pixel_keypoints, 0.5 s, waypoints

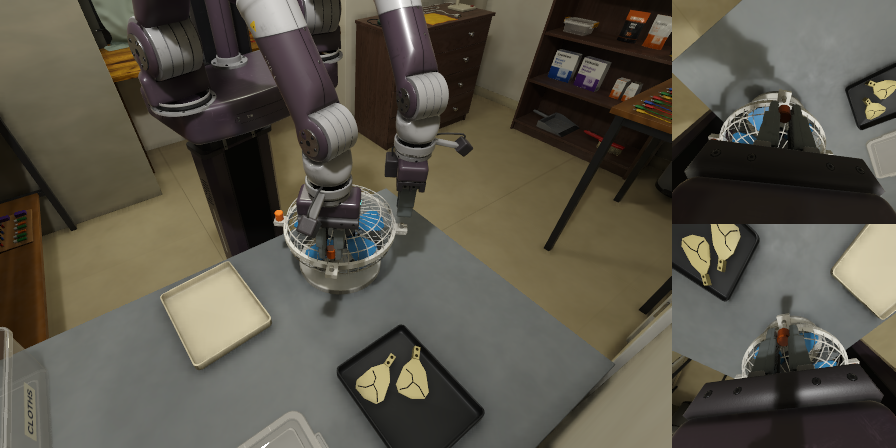R -8 44 621, 2 74 68, -99 -7 10, 17. L 136 -34 704, 1 73 68, -11 68 -73, 17. Base. Camera 632, -2 -74 -68

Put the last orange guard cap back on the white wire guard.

R492473532500550529489549527 L573413528565492533566482516 B500500500
